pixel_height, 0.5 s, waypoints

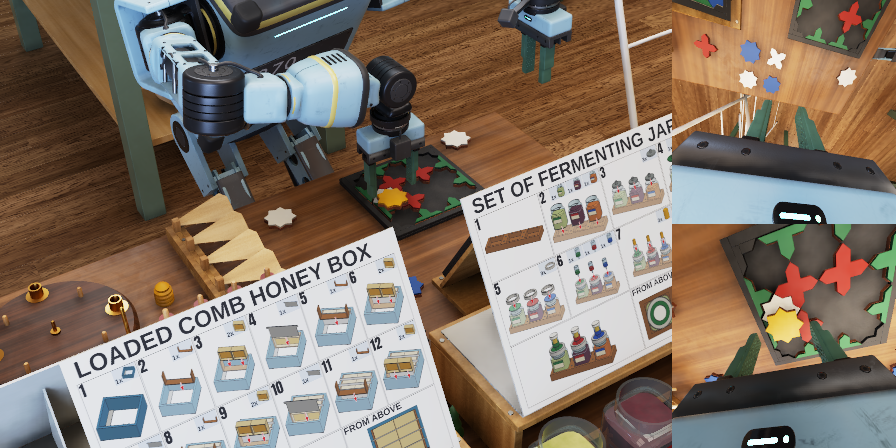R 37 1072 1484, -1 100 0, 90 1 45, 69. L 294 892 1546, 1 100 0, -50 0 87, 34. Base. Camera 1132, -4 62 79, 100 6 0

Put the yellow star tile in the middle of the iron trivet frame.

R391192038 L536069240
